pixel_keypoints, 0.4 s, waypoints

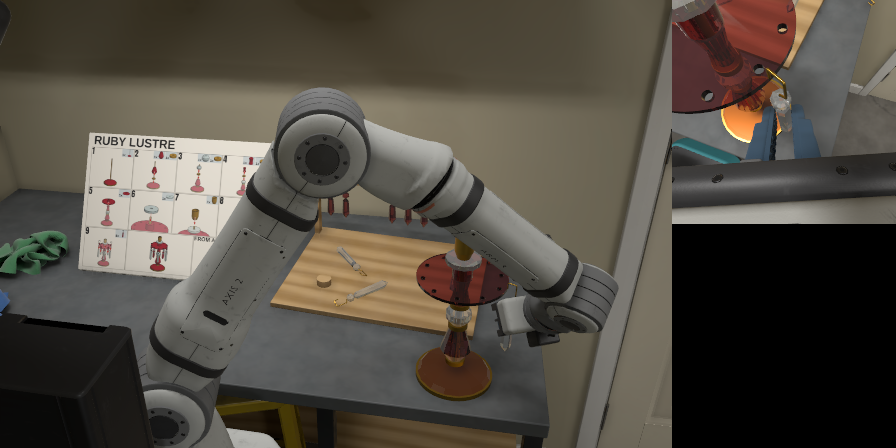R 269 150 1016, -13 27 95, 98 -12 17, 14. Camera 1607, -2 -87 -49

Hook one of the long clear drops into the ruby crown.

R705625501666644502678641500
